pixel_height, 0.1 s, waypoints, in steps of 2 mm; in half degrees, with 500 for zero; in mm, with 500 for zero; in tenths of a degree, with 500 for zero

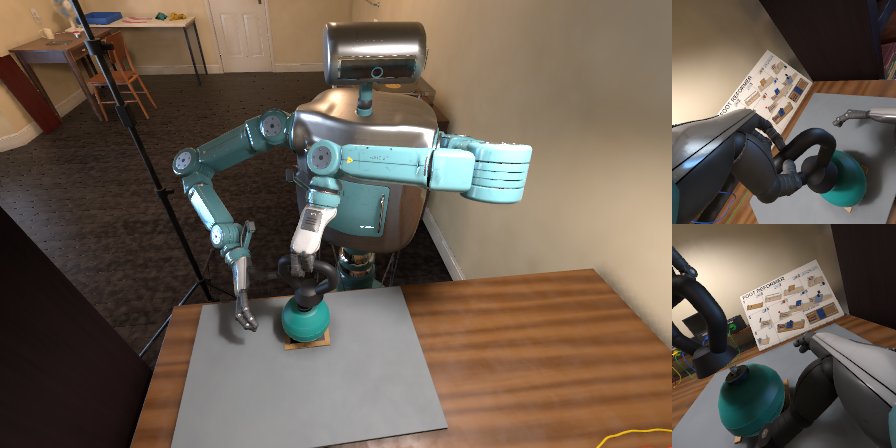R -140 649 436, 87 41 -27, -30 0 -95, 96, tips 15 -36 106, 21 130 107, 4 130 108. L -51 494 412, 0 100 1, 28 -1 96, 9, tips 18 -30 107, 19 -62 109, 7 -45 63. Base. Camera 1566, 1 67 74, 100 -1 0

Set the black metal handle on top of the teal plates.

R275298459500500500500t499500501i500499500m500500501 L301266537499493501491t501481489i503519488m500500500 B499500500
